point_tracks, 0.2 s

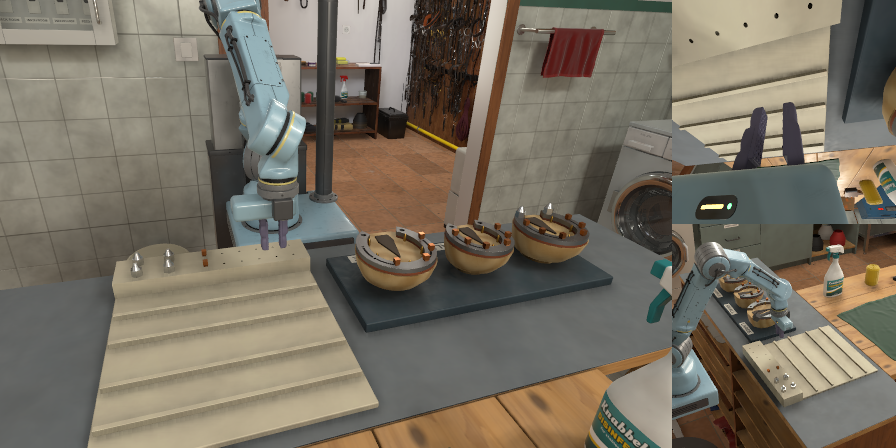R -101 29 784, -3 90 43, 95 -11 30, 20. Base. Camera 486, 3 -90 -44
0: (276.6, 175.5, 0.732)
1: (267.1, 240.9, 0.778)
2: (289.2, 238.2, 0.790)
base: (0.000, 0.000, 0.000)

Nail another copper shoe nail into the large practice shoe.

0: (247.7, 177.2, 0.745)
1: (239.9, 241.4, 0.791)
2: (262.1, 238.8, 0.803)
